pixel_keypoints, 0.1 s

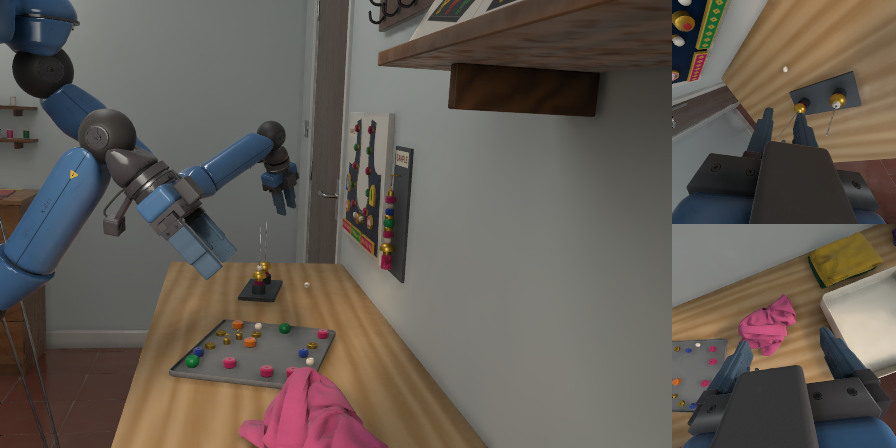R -166 48 909, 65 75 10, -3 16 -99, 94. L -139 -48 1804, 13 81 57, -62 51 -59, 30. Camera 515, 5 -99 -16

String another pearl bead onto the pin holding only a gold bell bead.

R323449499389532499372558499 L447421502447480508460466505
